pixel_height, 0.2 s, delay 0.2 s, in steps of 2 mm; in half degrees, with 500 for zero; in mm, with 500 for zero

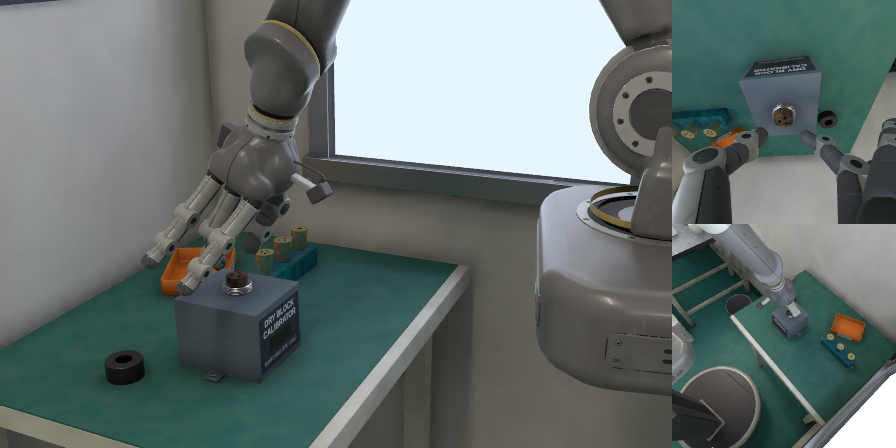R -136 368 952, -30 93 21, -57 0 -82, 41, tips 0 -33 175, 30 124 158, 0 31 178, -30 122 159. Camera 1377, -1 33 94, 100 2 0

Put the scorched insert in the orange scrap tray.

R236249503500500500501t500499500i500501499m500501500r500504496
